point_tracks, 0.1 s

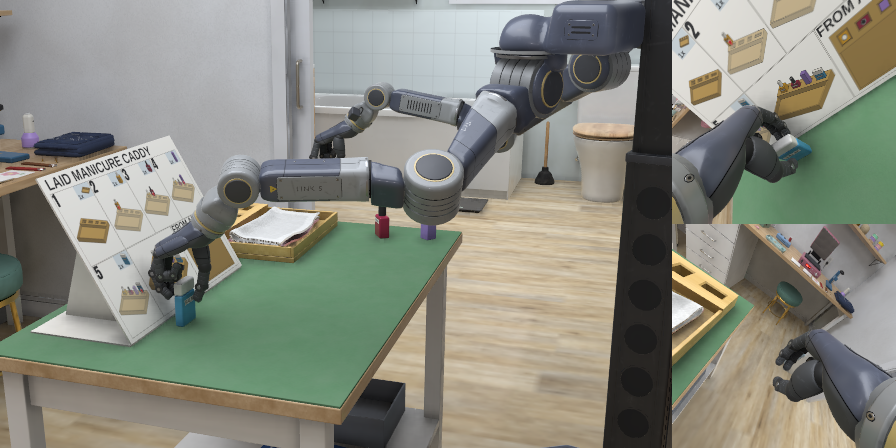R -24 -134 2194, -10 96 27, -93 -19 31, 17, tips 15 31 124, 24 63 125, 6 63 125, -10 40 66, -21 39 60. L -258 115 1458, -2 96 28, 94 11 -31, 36, tips 15 -21 124, 24 -72 125, 7 -72 125, -10 -40 66, -21 -39 60. Base. Camera 556, -1 -96 -27
0: (330.2, 123.8, 2.162)
1: (332.2, 171.5, 2.188)
2: (318.8, 169.1, 2.200)
3: (0.015, 0.031, 0.124)
4: (0.024, 0.063, 0.125)
5: (0.006, 0.063, 0.125)
6: (-0.010, 0.040, 0.066)
7: (-0.021, 0.039, 0.060)
10: (180.8, 222.8, 1.424)
11: (197.5, 293.1, 1.449)
12: (168.1, 288.6, 1.466)
13: (0.015, -0.021, 0.124)
14: (0.024, -0.072, 0.125)
15: (0.007, -0.072, 0.125)
16: (-0.010, -0.040, 0.066)
17: (-0.021, -0.039, 0.060)
base: (0.000, 0.000, 0.000)

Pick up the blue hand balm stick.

0: (330.4, 123.7, 2.162)
1: (332.3, 171.5, 2.188)
2: (318.8, 169.1, 2.200)
5: (0.006, 0.062, 0.125)
7: (-0.022, 0.039, 0.059)
10: (181.3, 224.1, 1.425)
11: (197.9, 294.4, 1.450)
12: (168.6, 289.9, 1.467)
14: (0.024, -0.073, 0.125)
